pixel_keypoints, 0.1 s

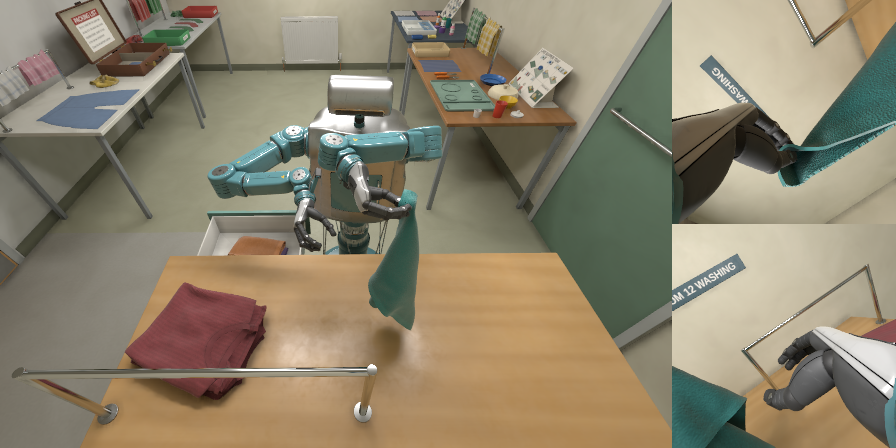R -31 41 848, 72 65 -23, -66 54 -53, 45, tips 16 18 124, 21 77 125, 4 78 125. L 144 -33 644, 95 29 -13, 30 -69 66, 0, tips 16 -40 124, 21 -54 125, 4 -53 124. Base. Camera 1793, -1 -70 -72

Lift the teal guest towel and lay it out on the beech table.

R462477501499510500482531497t500499500i500501500m500500500 L514458500570473497568482497t502482493i500512495m500504498 B500500500
